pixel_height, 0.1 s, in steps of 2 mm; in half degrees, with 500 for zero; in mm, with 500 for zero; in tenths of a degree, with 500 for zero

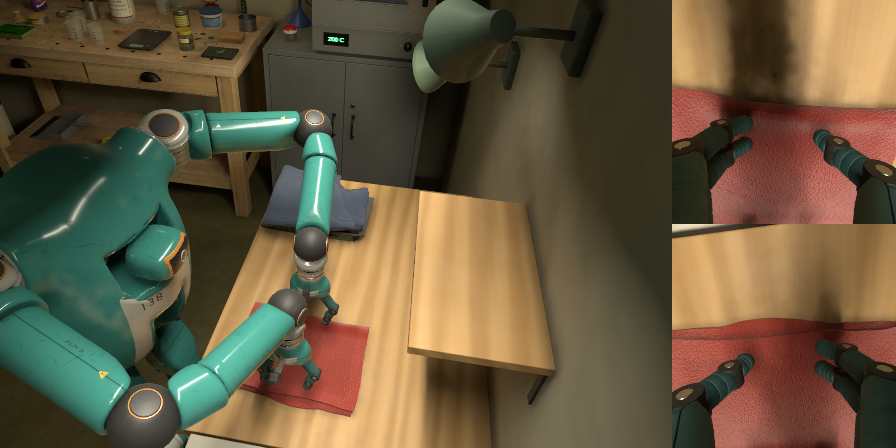R -73 941 564, -2 100 0, -97 -2 23, 59, tips 0 -38 146, 12 38 147, -12 38 147. L -37 940 730, -2 100 -1, 98 1 -22, 59, tips 0 38 146, 12 -38 147, -12 -39 147. Base. Camera 1783, 2 66 75, 100 -3 0

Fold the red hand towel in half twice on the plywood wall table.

R289380418500500500492t500505499i500495499m500495500 L309317419500500500493t500497500i500503500m500504500 B500500500
